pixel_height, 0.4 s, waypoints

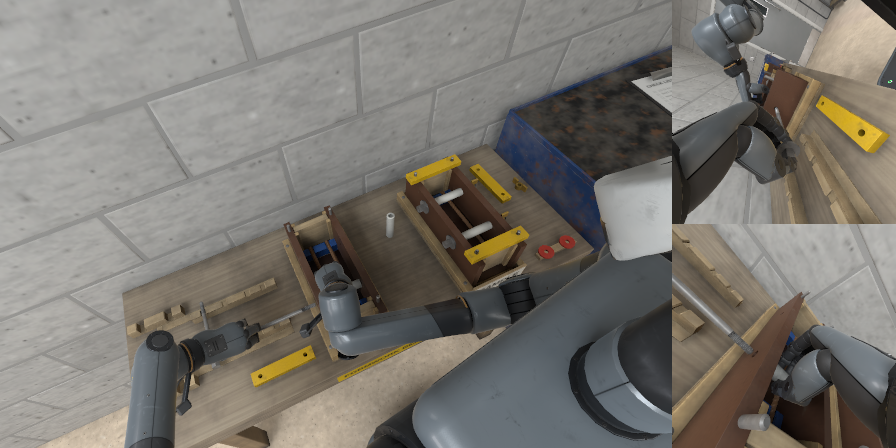R -82 840 383, 18 98 13, -41 -5 91, 16, tips 18 28 124, 25 60 125, 6 60 125, -14 43 57. L -292 835 278, 5 86 52, -94 21 -25, 16, tips 16 -27 123, 25 -60 125, 6 -60 124, -14 -43 56. Base. Camera 931, -8 82 57, 100 10 0

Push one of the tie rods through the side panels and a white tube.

R336291091497498504485t504531488i498481492m500486494r500500500 L248334097500498500485t505470489i499518493m500514493r500500500 B500500500
